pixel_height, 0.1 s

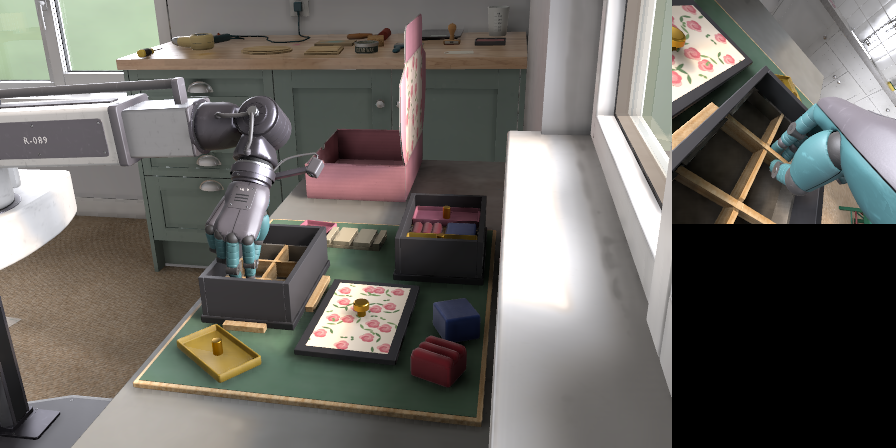R -150 454 916, -10 100 1, -23 -2 -97, 4, tips 14 37 122, 24 56 121, 6 56 123, -8 29 64, -17 31 56. Base. Camera 502, -2 38 93, 100 4 0

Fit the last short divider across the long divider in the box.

R246276049500500500503t500498500i500502500m500502500r500501500l501500501 B500500500
